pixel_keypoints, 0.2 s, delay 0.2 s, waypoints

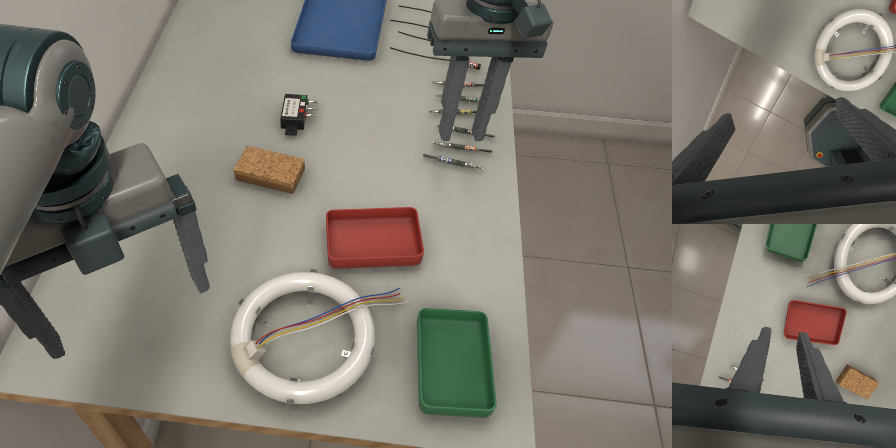R 165 -125 813, -7 70 71, -99 1 -10, 33. L -193 77 577, -1 62 79, 87 -39 31, 128. Camera 818, 1 -62 -79

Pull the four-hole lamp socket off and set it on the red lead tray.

R612286500610413492571403498 L254505499367573499213676499
